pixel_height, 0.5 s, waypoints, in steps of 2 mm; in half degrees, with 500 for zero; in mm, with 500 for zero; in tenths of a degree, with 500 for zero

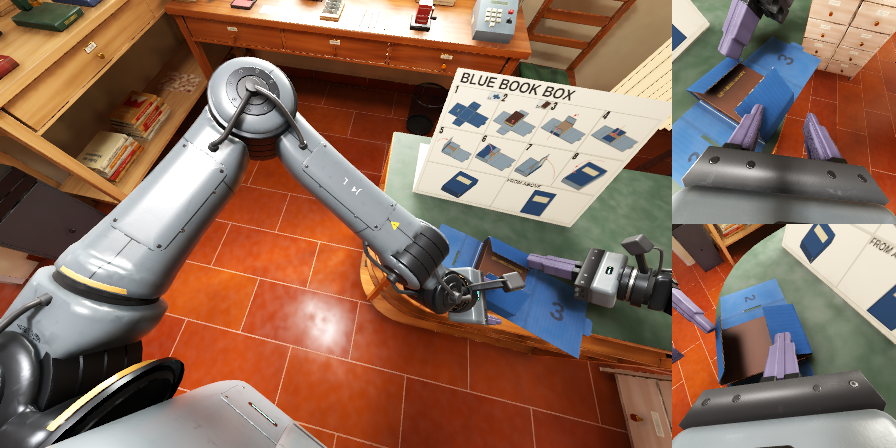R 441 507 145, -56 66 50, 66 0 75, 0. L 318 511 59, 79 61 -6, -12 6 -99, 58. Base. Camera 1419, 0 91 42, 100 0 0

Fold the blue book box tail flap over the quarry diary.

R531265453500500500500 L483300446520516498501 B500500500
